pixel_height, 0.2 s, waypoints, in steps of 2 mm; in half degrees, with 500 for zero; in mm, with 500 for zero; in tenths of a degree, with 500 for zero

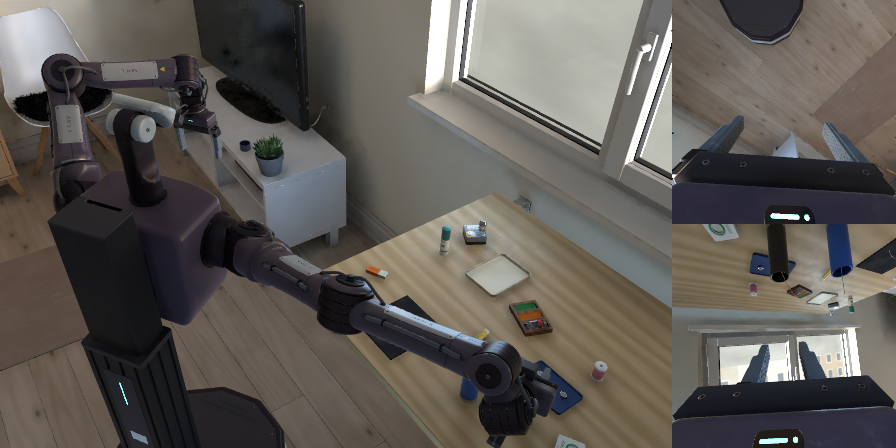R 354 956 756, 47 44 77, -85 0 52, 40. L -402 961 1553, 0 100 0, -92 0 40, 110. Base. Camera 1976, -1 62 78, 100 1 0

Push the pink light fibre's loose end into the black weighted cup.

done
